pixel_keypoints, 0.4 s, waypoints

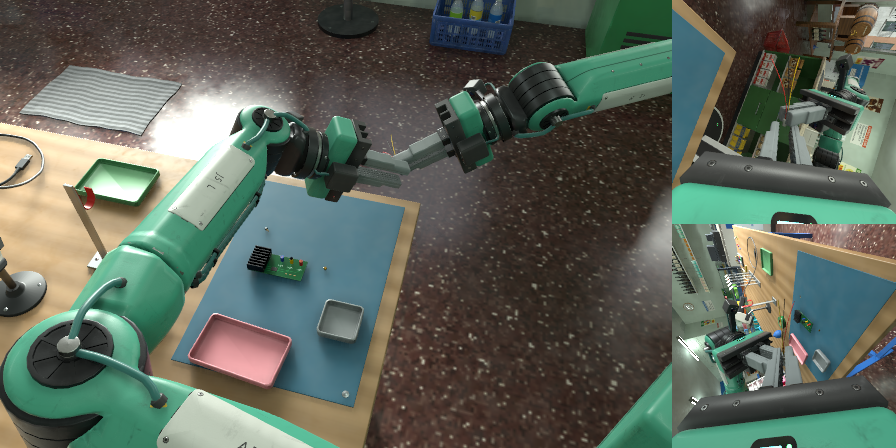R 99 -89 804, -89 42 20, 41 52 75, 5. L 86 -72 787, 90 16 41, 41 -66 -64, 16. Camera 722, 0 -66 -76

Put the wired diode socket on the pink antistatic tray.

R637339489559394502565406497 L467406480552418479539448483
